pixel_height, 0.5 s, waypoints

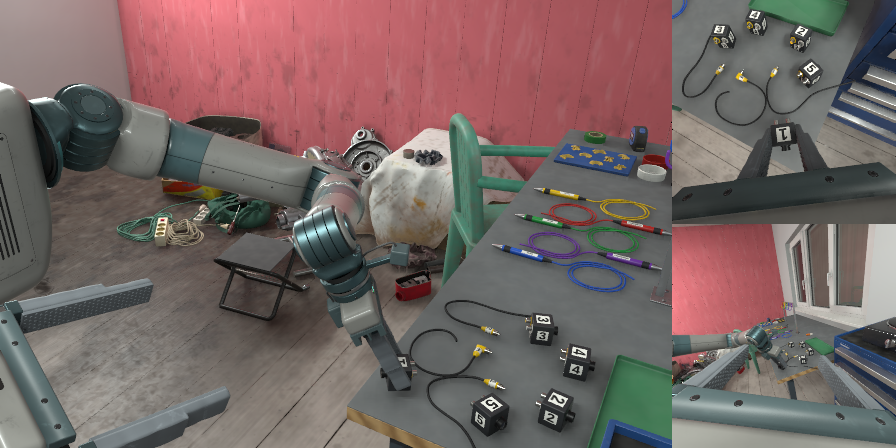R -144 371 465, 71 19 68, 61 31 -73, 128. L 98 657 768, 43 90 2, 6 0 -100, 39. Camera 705, 0 47 88, 100 -1 0

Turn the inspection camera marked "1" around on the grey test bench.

R172344334500500500500 L388380039500452500461
